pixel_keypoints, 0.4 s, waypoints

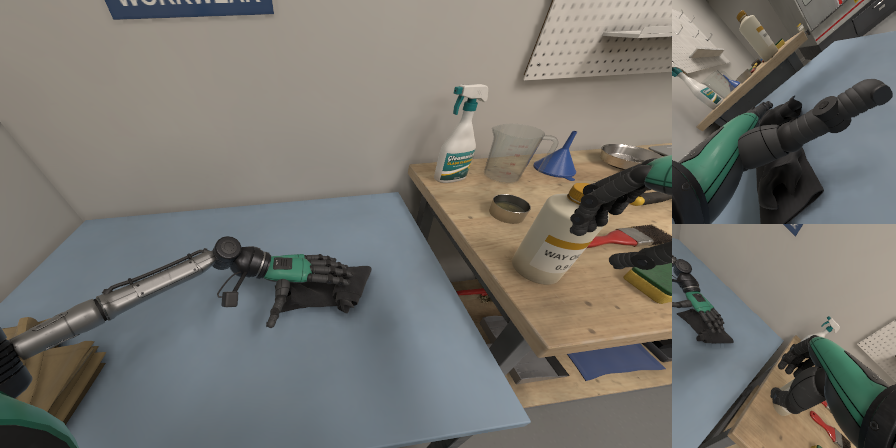R 299 19 286, -7 59 80, -35 -77 54, 30, tips 15 24 124, 21 69 125, 4 69 125, -13 70 122, -28 72 109. L -58 173 612, 35 71 61, -93 34 15, 96, tips 122 -4 24, 27 -144 97, 4 -153 102, -17 -145 97, -40 -123 85. Base. Head 14 33. Camera 1316, -3 -77 -63

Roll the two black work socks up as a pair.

R886393501788554496744496505t500500500i500500500m500500500r500500500l500501500 L464535470460596474507580470t500500500i500500500m500500500r499501501l500500500
